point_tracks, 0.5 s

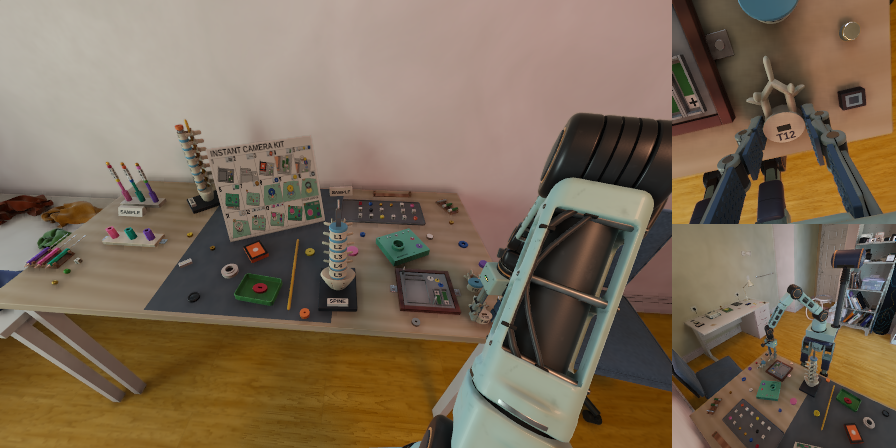R 422 256 747, 0 78 62, 100 4 -4, 42. Base. Camera 702, 0 -77 -63
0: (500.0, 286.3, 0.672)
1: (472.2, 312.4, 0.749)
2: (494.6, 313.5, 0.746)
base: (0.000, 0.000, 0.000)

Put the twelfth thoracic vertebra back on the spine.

0: (495.5, 264.3, 0.631)
1: (467.7, 294.3, 0.707)
2: (489.1, 295.1, 0.705)
